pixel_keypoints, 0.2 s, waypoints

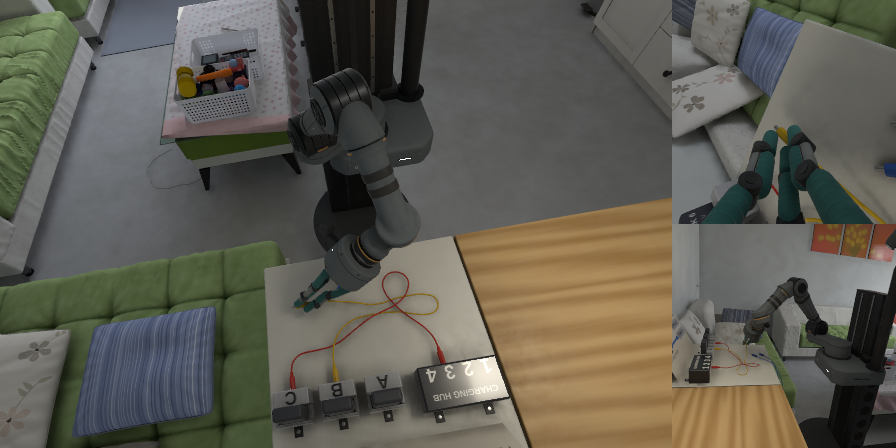R -70 176 795, -61 59 53, 7 -62 78, 14. Base. Camera 1582, -9 -50 -86

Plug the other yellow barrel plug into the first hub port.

R534561490504623481502613468 B500500500
